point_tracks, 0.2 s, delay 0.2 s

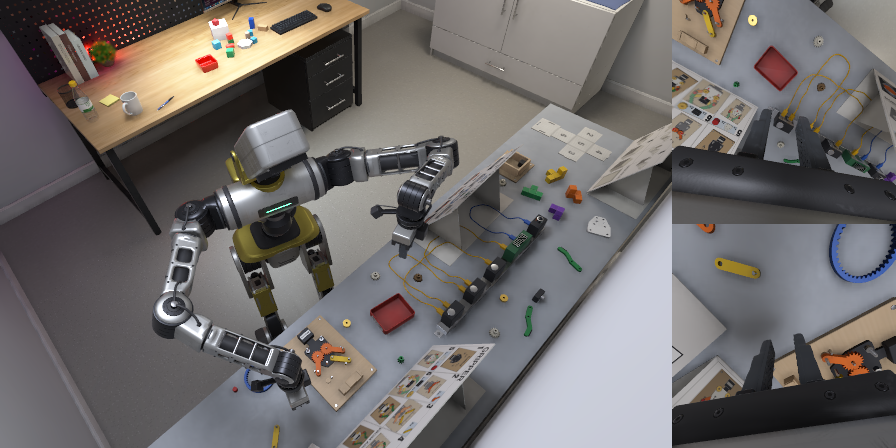R -105 464 1178, 5 62 78, -41 -70 59, 24. L 187 66 1163, 5 62 78, 46 -71 54, 30. Base. Camera 1303, -5 -63 -78
0: (290.3, 379.5, 1.084)
1: (299.0, 402.5, 1.165)
2: (293.1, 387.2, 1.191)
10: (408.8, 219.2, 1.070)
11: (408.5, 240.7, 1.177)
12: (401.4, 254.6, 1.150)
base: (0.000, 0.000, 0.000)

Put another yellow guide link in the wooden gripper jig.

0: (264.6, 403.6, 1.060)
1: (271.6, 426.3, 1.140)
2: (273.4, 408.5, 1.168)
10: (408.8, 219.2, 1.070)
11: (408.5, 240.6, 1.177)
12: (401.3, 254.5, 1.150)
